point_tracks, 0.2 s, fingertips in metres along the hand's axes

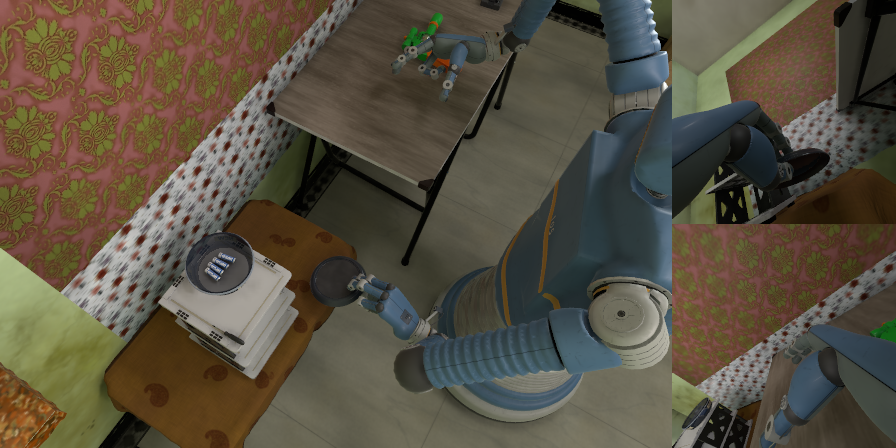R 262 -445 1512, -64 77 -2, -72 -60 35, 154, tips 26 -18 196, 41 167 199, 11 168 200, -18 65 107. L 70 204 1587, -82 -27 50, 26 60 75, 10, tips 27 -57 196, 42 -92 200, 11 -93 199, -18 -69 90. Camera 1587, 1 -49 -87
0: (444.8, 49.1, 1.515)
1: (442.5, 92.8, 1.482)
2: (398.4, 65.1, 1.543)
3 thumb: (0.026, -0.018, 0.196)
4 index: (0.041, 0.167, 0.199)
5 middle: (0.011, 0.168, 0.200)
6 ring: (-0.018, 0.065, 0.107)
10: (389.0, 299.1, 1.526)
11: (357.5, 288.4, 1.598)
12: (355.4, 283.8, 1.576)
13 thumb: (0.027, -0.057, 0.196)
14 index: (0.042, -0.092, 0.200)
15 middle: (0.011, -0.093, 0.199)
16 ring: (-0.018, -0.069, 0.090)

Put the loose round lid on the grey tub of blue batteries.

0: (444.8, 49.1, 1.515)
1: (442.4, 92.8, 1.482)
2: (398.4, 65.1, 1.543)
3 thumb: (0.026, -0.017, 0.196)
6 ring: (-0.018, 0.065, 0.106)
10: (389.2, 299.6, 1.525)
11: (357.4, 287.6, 1.592)
12: (356.1, 284.5, 1.576)
13 thumb: (0.028, -0.072, 0.192)
14 index: (0.040, -0.080, 0.196)
15 middle: (0.010, -0.081, 0.194)
16 ring: (-0.018, -0.068, 0.091)
